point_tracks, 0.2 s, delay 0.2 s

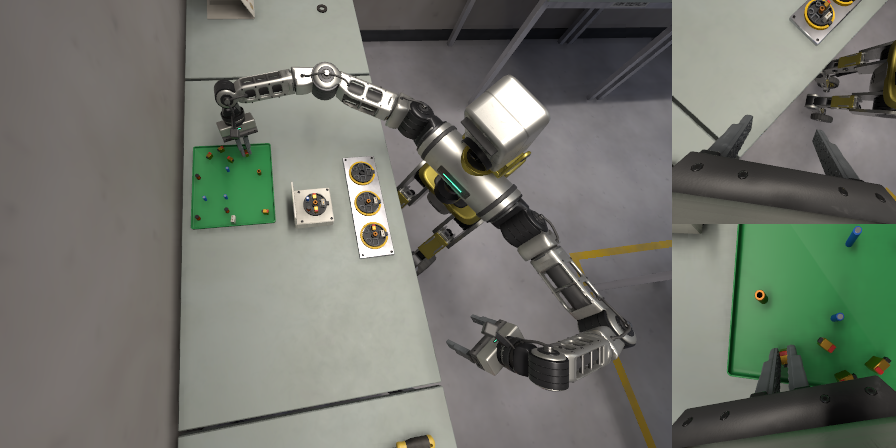R -306 -246 1046, 4 59 80, -90 38 -24, 11. L 320 269 768, -36 0 93, 77 -57 30, 84. Base. Camera 953, 10 -34 -93
0: (234.2, 119.9, 0.950)
1: (249.2, 148.9, 1.050)
2: (240.4, 151.8, 1.042)
10: (505.8, 349.5, 0.656)
11: (476.7, 317.3, 0.784)
12: (449.8, 345.3, 0.753)
base: (0.000, 0.000, 0.000)

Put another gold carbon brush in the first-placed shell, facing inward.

0: (236.8, 110.6, 0.891)
1: (252.4, 141.6, 0.992)
2: (246.9, 144.4, 0.987)
10: (505.8, 349.5, 0.656)
11: (476.8, 317.3, 0.784)
12: (449.9, 345.3, 0.753)
